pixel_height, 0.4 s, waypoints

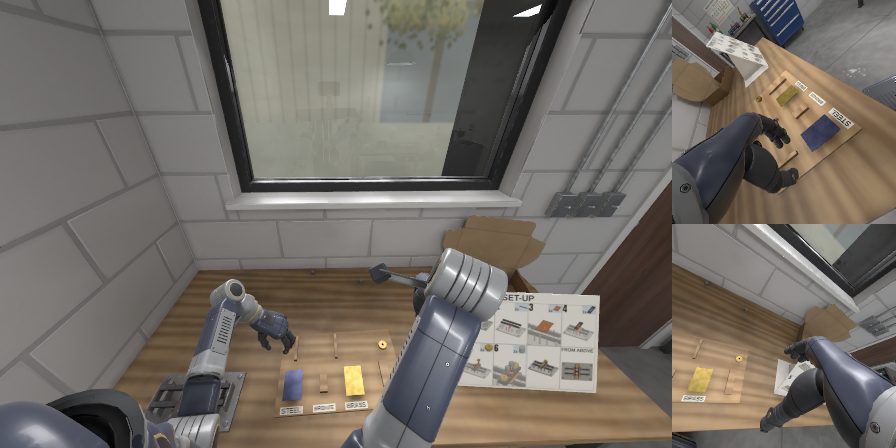R 175 404 307, 0 100 0, 31 0 95, 96, tips 15 -12 123, 21 106 124, 4 106 125, -13 107 122, -28 104 102. L -183 685 405, 0 100 0, -100 0 6, 39, tips 15 -20 124, 24 -74 126, 7 -74 126, -9 -40 66, -21 -39 60. Base. Camera 803, 0 51 86, 100 0 0

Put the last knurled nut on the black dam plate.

R418315398500500500500 L321338118500475499499t500500500i500499500m500500500r500501499l500500500
